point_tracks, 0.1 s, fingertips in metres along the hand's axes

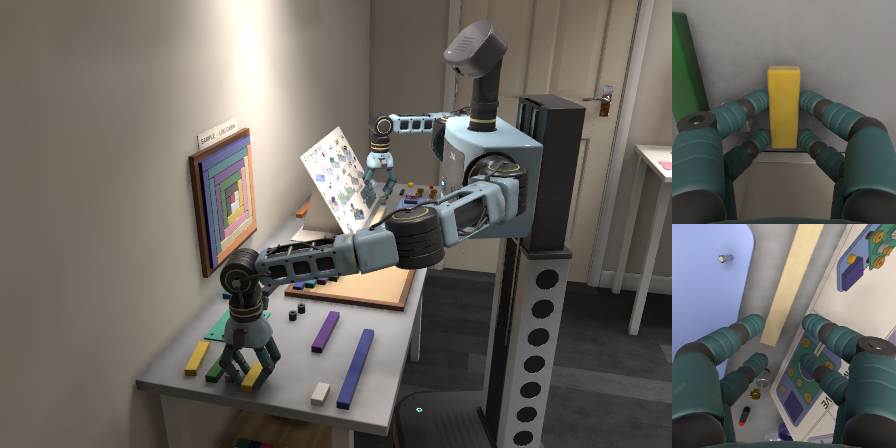R 144 -112 1792, 1 92 38, -100 4 -8, 28, tips 19 -22 131, 19 22 131, -19 22 131, -19 -22 131. L -160 288 1027, 1 92 38, 97 8 -23, 20, tips 18 18 131, 19 -18 131, -19 -18 131, -19 18 131. Base. Camera 675, -1 -92 -38
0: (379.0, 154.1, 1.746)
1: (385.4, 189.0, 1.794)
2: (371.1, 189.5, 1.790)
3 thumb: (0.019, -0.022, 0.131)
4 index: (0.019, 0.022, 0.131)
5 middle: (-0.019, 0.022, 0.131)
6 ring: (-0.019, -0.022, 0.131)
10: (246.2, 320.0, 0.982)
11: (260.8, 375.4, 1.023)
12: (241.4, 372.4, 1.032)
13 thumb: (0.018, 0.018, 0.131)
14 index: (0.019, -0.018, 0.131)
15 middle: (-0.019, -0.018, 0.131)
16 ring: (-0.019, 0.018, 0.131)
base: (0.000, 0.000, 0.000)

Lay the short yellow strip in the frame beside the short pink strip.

0: (379.1, 154.2, 1.746)
1: (385.4, 189.0, 1.794)
2: (371.1, 189.5, 1.790)
6 ring: (-0.019, -0.023, 0.131)
10: (245.7, 313.0, 0.977)
11: (256.8, 368.4, 1.020)
12: (244.5, 366.5, 1.025)
13 thumb: (0.018, 0.014, 0.129)
14 index: (0.019, -0.012, 0.130)
15 middle: (-0.019, -0.012, 0.129)
16 ring: (-0.019, 0.013, 0.129)
